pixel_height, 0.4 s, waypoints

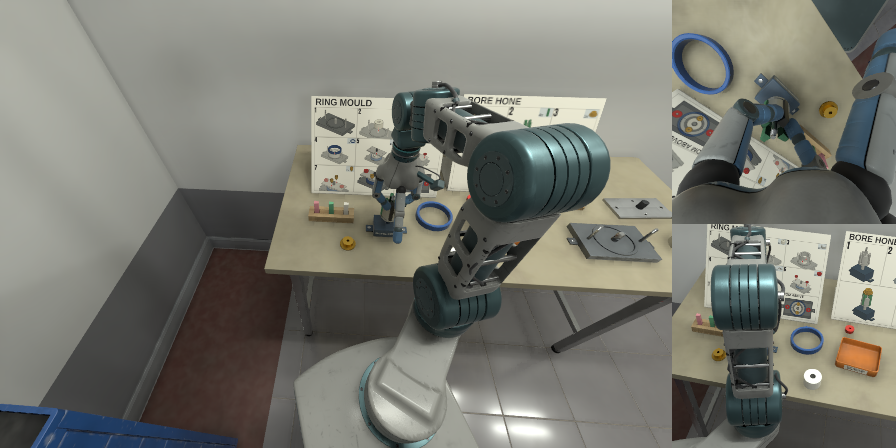R 151 524 507, 0 100 0, -100 0 7, 9, tips 0 -14 157, 124 0 138, 0 13 158, -124 0 138. Camera 653, 0 77 64, 100 0 0

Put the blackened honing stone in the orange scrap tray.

R392203134500500500491t500513492i494500506m500479488r506500505
